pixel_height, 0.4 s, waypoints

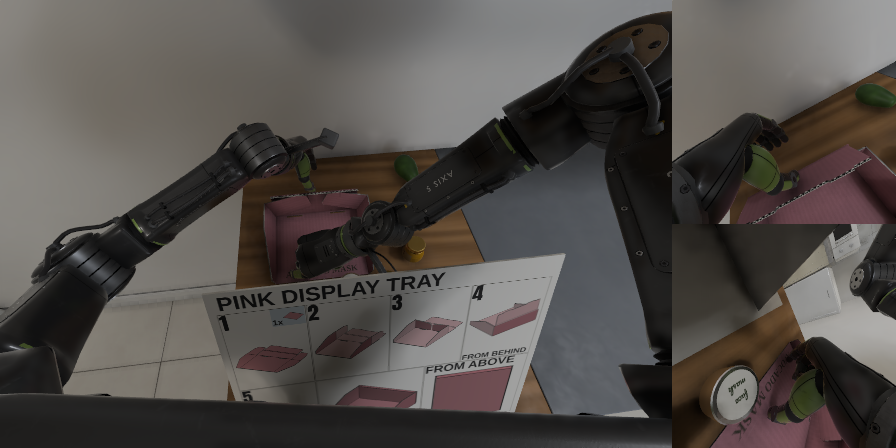R -41 561 276, -14 92 37, -93 0 -36, 50, tips 10 3 124, 11 93 125, 6 43 73, -10 40 65, -22 39 59. L -55 480 452, 26 96 7, 7 5 -100, 46, tips 15 -17 124, 21 -79 126, 4 -79 125, -12 -79 122, -27 -82 109. Base. Head 2 56. Camera 576, 0 83 56, 100 0 0

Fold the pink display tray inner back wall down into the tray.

R317267003499500498502t505498500i504499501m500500500r500500500l500500499 L311188081495502500505t499506501i500500500m500500500r500500500l500500500 B500500500
